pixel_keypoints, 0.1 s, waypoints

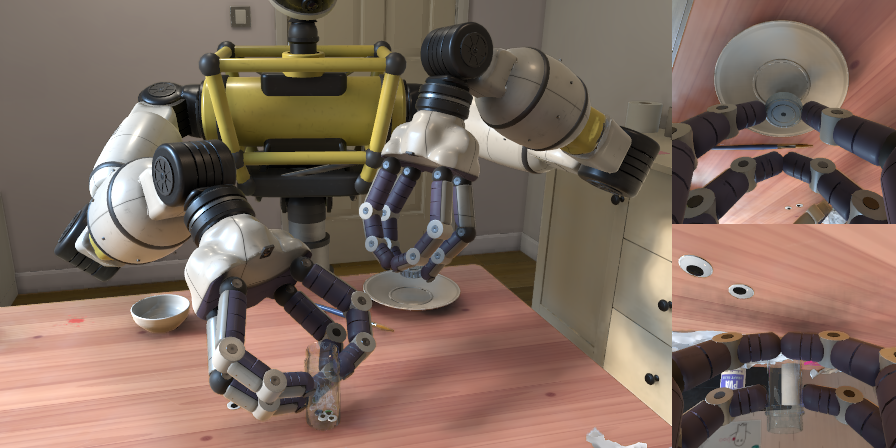R -17 193 678, 50 77 -39, 77 -20 61, 0, tips 29 -14 210, 29 9 210, -29 29 211, -29 -29 211. L 109 60 971, -23 97 6, 73 21 -65, 34, tips 30 29 234, 29 -30 234, -29 -11 228, -29 10 227. Camera 440, 0 -95 -32

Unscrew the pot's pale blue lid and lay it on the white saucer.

R434632503t500502500i500499499m500498499r500503499 L584457507576571512556561502t500478492i500533487m500510495r500490495
